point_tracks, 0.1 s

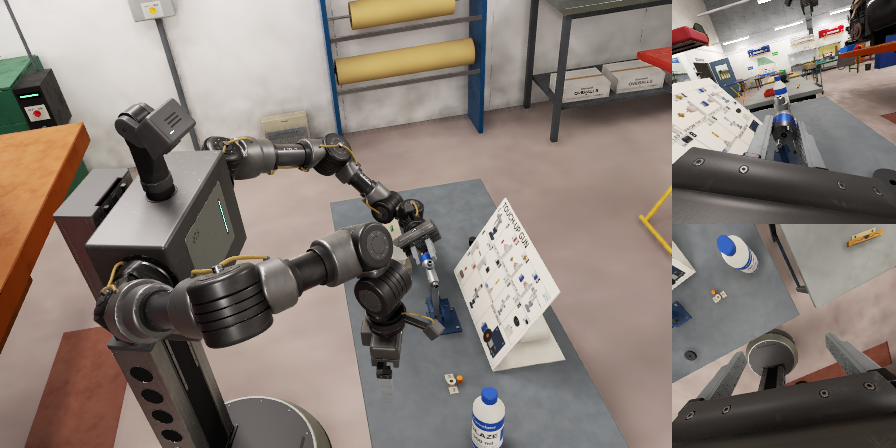R 102 266 1107, 12 79 61, -17 62 -77, 110. L 243 96 1622, 10 59 -80, -83 49 26, 31. Base. Camera 1967, -12 -79 -61
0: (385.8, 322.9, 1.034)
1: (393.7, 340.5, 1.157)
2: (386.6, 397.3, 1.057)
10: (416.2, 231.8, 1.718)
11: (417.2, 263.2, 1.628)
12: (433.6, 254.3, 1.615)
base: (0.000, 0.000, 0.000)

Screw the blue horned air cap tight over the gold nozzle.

0: (385.9, 322.9, 1.034)
1: (393.7, 340.5, 1.157)
2: (386.7, 397.4, 1.057)
10: (416.0, 231.9, 1.718)
11: (414.9, 264.6, 1.631)
12: (436.1, 252.9, 1.614)
